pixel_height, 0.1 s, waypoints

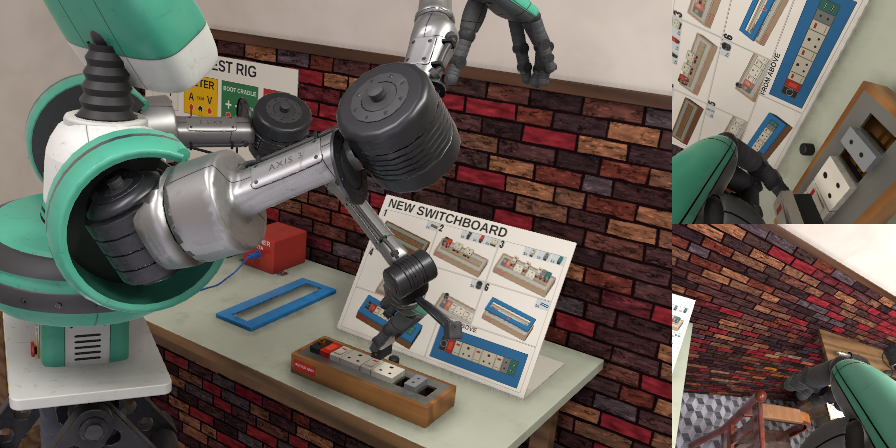R 209 137 1079, 0 100 0, 93 0 38, 96, tips 15 -12 123, 21 106 124, 4 106 125, -13 107 122, -28 104 102. L 123 618 1288, -44 85 30, -58 -2 -81, 25, tips 15 -18 124, 15 -72 125, 6 -45 63, -10 -43 56, -22 -42 51. Base. Camera 744, 2 31 95, 100 -6 0

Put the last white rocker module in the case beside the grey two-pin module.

R491075606500500500500 L401343116500500500485t501481496i503518495m500501500r500500500l501501501 B500500500
